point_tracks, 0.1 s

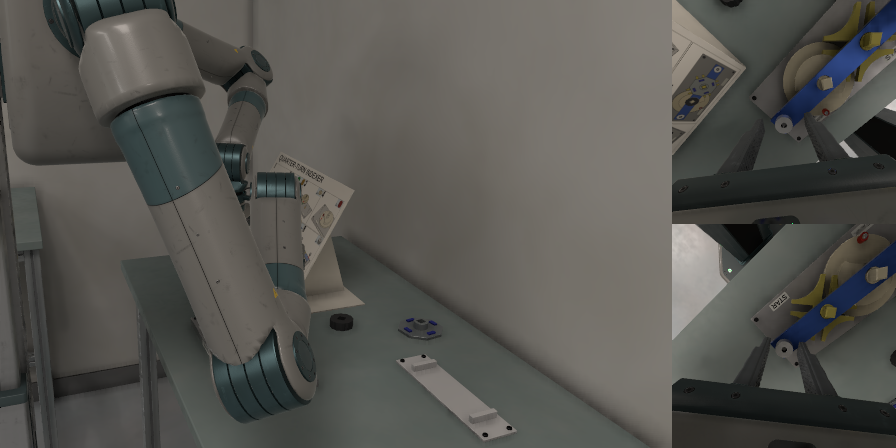R -103 203 1076, -4 95 29, 39 -26 88, 46. L -213 131 1296, -4 96 29, -20 28 -94, 67. Base. Camera 592, 4 -95 -30
0: (273.4, 278.2, 1.041)
1: (262.7, 354.3, 1.047)
2: (281.6, 337.5, 1.105)
10: (227.5, 231.4, 1.261)
11: (219.9, 297.2, 1.256)
12: (235.4, 280.9, 1.337)
base: (0.000, 0.000, 0.000)

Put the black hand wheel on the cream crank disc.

0: (273.7, 269.2, 1.037)
1: (263.0, 345.6, 1.044)
2: (281.9, 329.3, 1.102)
10: (230.7, 229.0, 1.255)
11: (224.4, 295.2, 1.250)
12: (239.0, 278.6, 1.331)
